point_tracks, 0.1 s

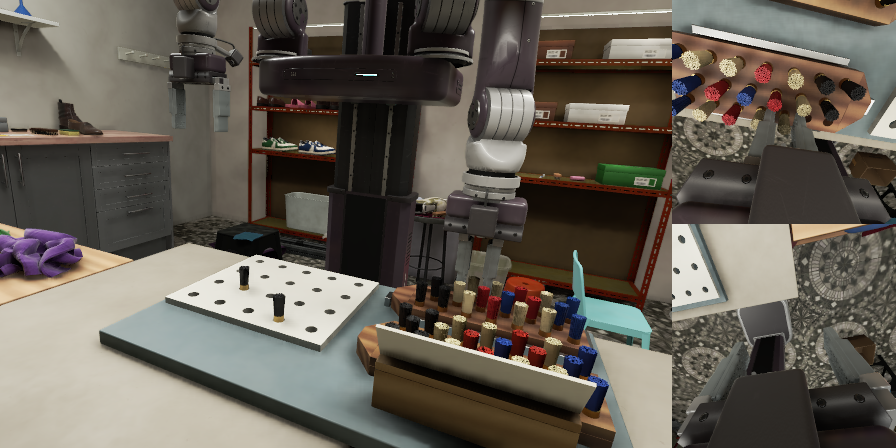R -262 -192 755, -6 96 26, -91 -16 39, 94. L 191 82 543, -6 97 25, -91 -15 38, 23. Base. Camera 270, 6 -97 -25
0: (196.6, 55.7, 0.724)
1: (222.0, 124.7, 0.732)
2: (176.2, 121.1, 0.777)
10: (486.6, 197.0, 0.513)
11: (457.0, 279.1, 0.552)
12: (489.5, 285.8, 0.535)
base: (0.000, 0.000, 0.000)

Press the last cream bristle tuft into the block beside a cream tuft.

0: (196.7, 55.7, 0.724)
1: (222.1, 124.7, 0.732)
2: (176.2, 121.1, 0.777)
10: (486.7, 197.3, 0.513)
11: (455.3, 279.1, 0.553)
12: (492.0, 286.5, 0.534)
